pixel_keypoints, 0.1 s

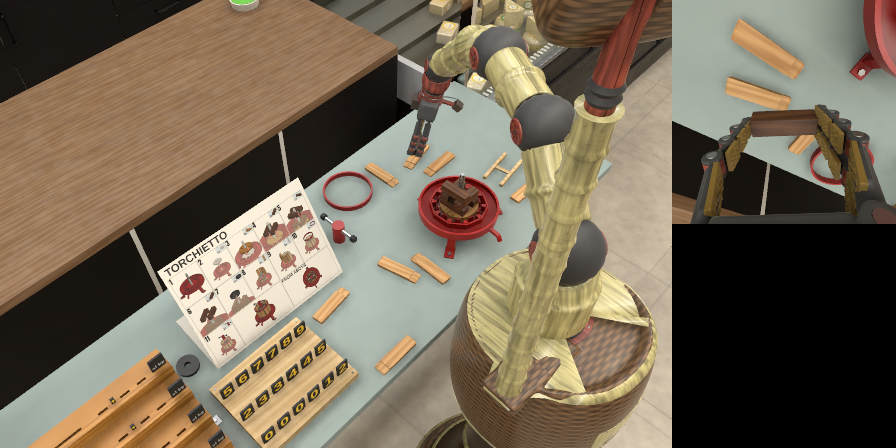R 242 -250 1902, -13 60 79, -18 77 -62, 79. Base. Camera 1415, -5 -65 -76

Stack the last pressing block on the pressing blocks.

R604331475591364473597395474 B500500500
